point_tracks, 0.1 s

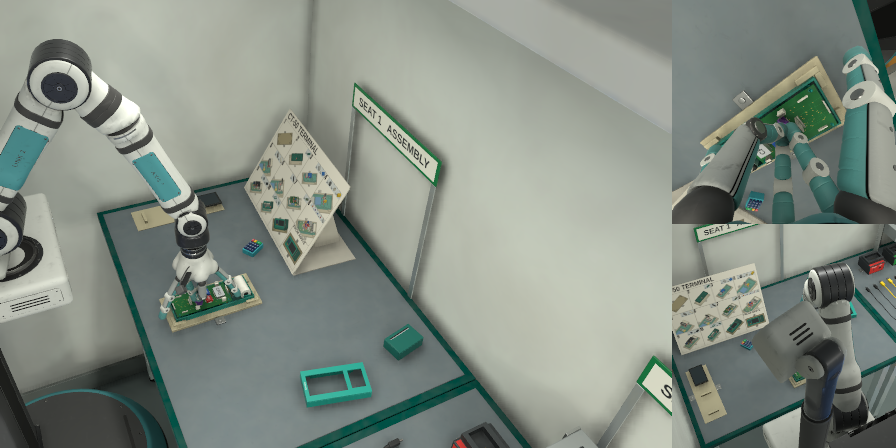R -342 177 1514, -8 77 64, -46 -60 66, 0, tips 0 -5 144, 97 -31 142, 8 2 150, -5 3 150, -91 -29 145. Base. Camera 1182, 7 -77 -64
0: (193.8, 259.2, 1.437)
1: (198.4, 297.1, 1.507)
2: (195.9, 291.7, 1.520)
3: (0.000, -0.005, 0.144)
4: (0.097, -0.031, 0.142)
5: (0.008, 0.002, 0.150)
6: (-0.005, 0.003, 0.150)
7: (-0.091, -0.029, 0.145)
base: (0.000, 0.000, 0.000)

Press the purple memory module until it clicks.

0: (194.8, 259.6, 1.436)
1: (199.6, 297.6, 1.506)
2: (197.0, 292.2, 1.519)
3: (0.000, -0.008, 0.144)
4: (0.091, -0.030, 0.145)
5: (0.001, 0.001, 0.147)
6: (-0.001, 0.003, 0.148)
7: (-0.089, -0.029, 0.145)
base: (0.000, 0.000, 0.001)
